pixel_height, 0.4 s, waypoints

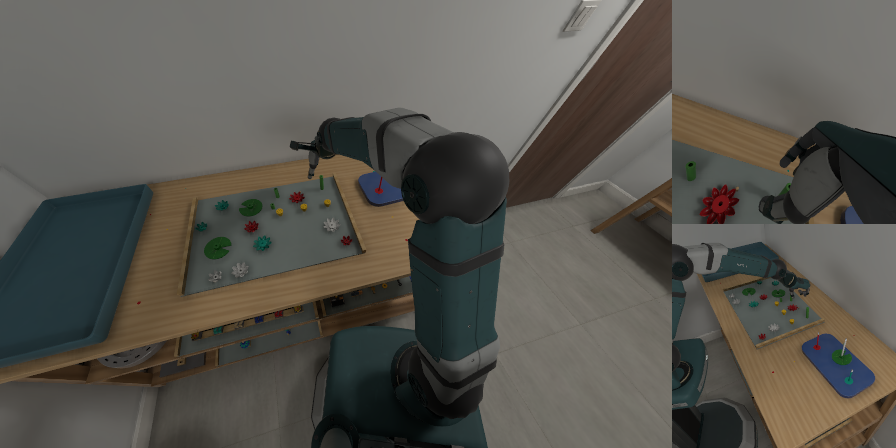R -83 485 599, -31 95 0, 0 0 100, 28, tips 15 17 124, 15 76 126, 6 43 75. Camera 615, 0 80 61, 100 0 0

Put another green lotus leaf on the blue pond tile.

R262187085500470498501t499500500i500501500m500500500
